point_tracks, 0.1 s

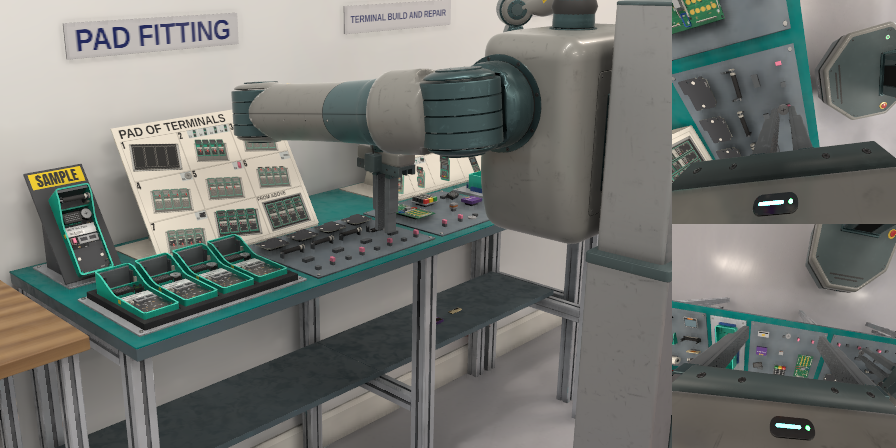R 382 -209 1862, 1 96 29, -72 21 -66, 128. L 104 2 1767, 1 95 30, 62 22 -75, 19. Base. Camera 572, -1 -95 -30
0: (510.7, 73.6, 1.827)
1: (527.0, 123.8, 1.912)
2: (488.1, 133.1, 1.813)
10: (384.6, 168.5, 1.731)
11: (390.7, 226.3, 1.752)
12: (378.3, 222.1, 1.782)
base: (0.000, 0.000, 0.000)

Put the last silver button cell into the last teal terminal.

0: (510.5, 73.5, 1.827)
1: (526.9, 123.7, 1.911)
2: (488.0, 133.1, 1.813)
10: (355.8, 168.6, 1.694)
11: (362.1, 227.4, 1.716)
12: (350.9, 223.7, 1.742)
base: (0.000, 0.000, -0.001)
